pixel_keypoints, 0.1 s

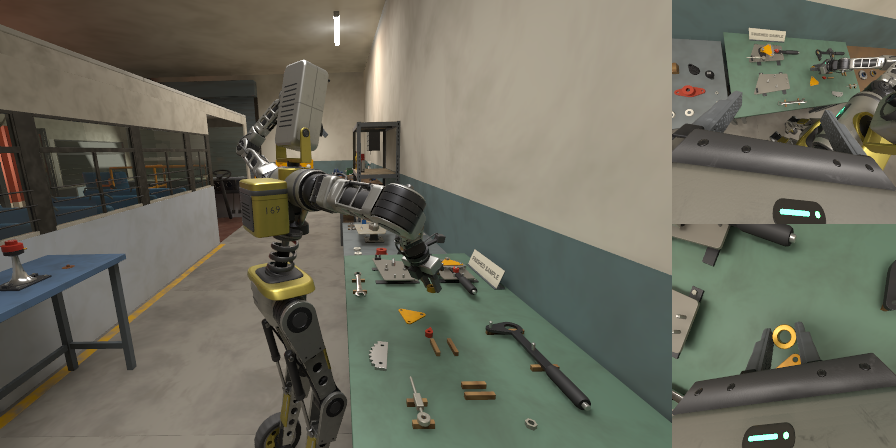R 296 190 997, 45 75 48, 57 17 -81, 31. L -69 -379 1332, 64 74 -19, -37 8 -93, 110. Base. Camera 495, -2 -98 -22

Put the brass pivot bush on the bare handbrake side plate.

R577539555584576545589577573 L464332500 B500500500
